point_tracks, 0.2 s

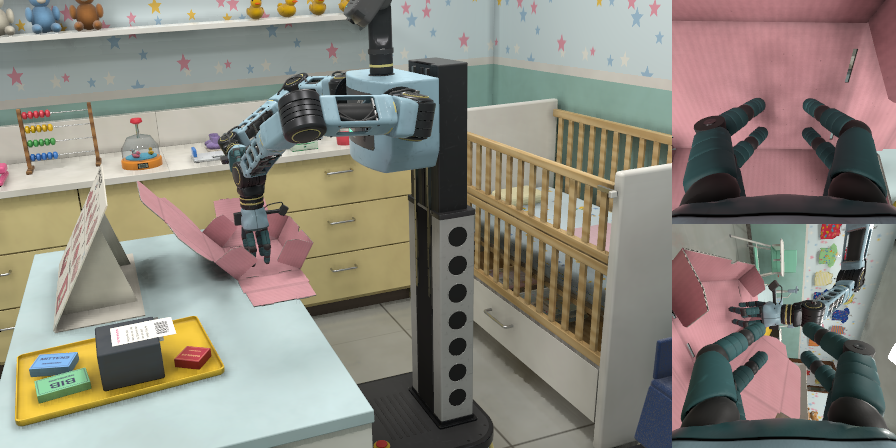R -249 -148 1905, 33 42 -85, -1 -89 -45, 38, tips 19 -27 131, 19 27 131, -19 27 131, -19 -27 131. L -202 82 1751, 6 94 33, 31 29 -90, 38, tips 19 27 131, 19 -27 131, -19 -27 131, -19 30 131. Base. Camera 1481, -5 -94 -32
0: (237.3, 155.8, 2.006)
1: (246.7, 179.6, 1.917)
2: (245.2, 160.5, 1.892)
3: (0.019, -0.027, 0.131)
4: (0.019, 0.027, 0.131)
5: (-0.019, 0.027, 0.131)
6: (-0.019, -0.027, 0.131)
10: (251.9, 210.7, 1.711)
11: (258.8, 258.8, 1.724)
12: (254.1, 251.2, 1.777)
13: (0.019, 0.027, 0.131)
14: (0.019, -0.027, 0.131)
15: (-0.019, -0.027, 0.131)
16: (-0.019, 0.030, 0.131)
base: (0.000, 0.000, 0.000)

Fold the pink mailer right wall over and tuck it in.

0: (239.2, 148.5, 1.977)
1: (248.3, 182.8, 1.920)
2: (248.7, 170.1, 1.884)
3: (0.019, -0.022, 0.130)
4: (0.019, 0.020, 0.130)
5: (-0.019, 0.020, 0.130)
6: (-0.019, -0.020, 0.130)
10: (250.7, 193.3, 1.697)
11: (257.4, 241.6, 1.712)
12: (253.1, 235.1, 1.760)
13: (0.019, 0.025, 0.131)
14: (0.019, -0.025, 0.131)
15: (-0.019, -0.025, 0.131)
16: (-0.019, 0.027, 0.131)
